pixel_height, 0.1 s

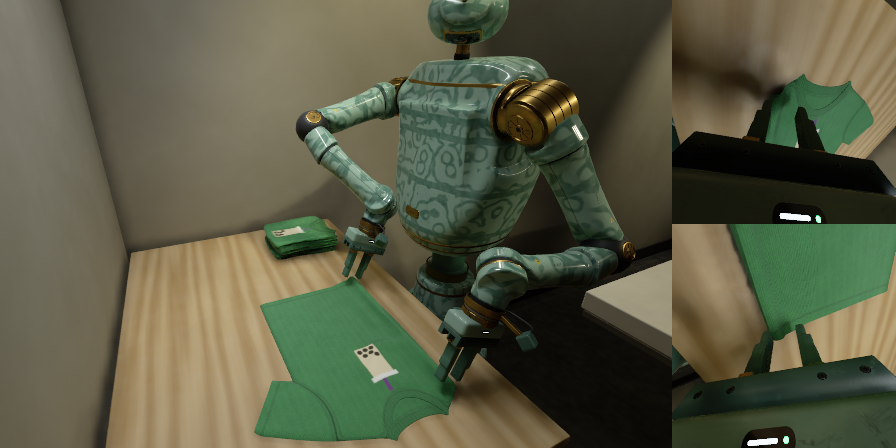R 47 519 849, -35 92 -16, -84 -38 -39, 33. L 211 519 499, -35 92 -16, -83 -39 -40, 33. Base. Camera 560, 0 40 92, 100 0 0

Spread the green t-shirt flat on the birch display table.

R353267056502500495500 L451366056502500495500
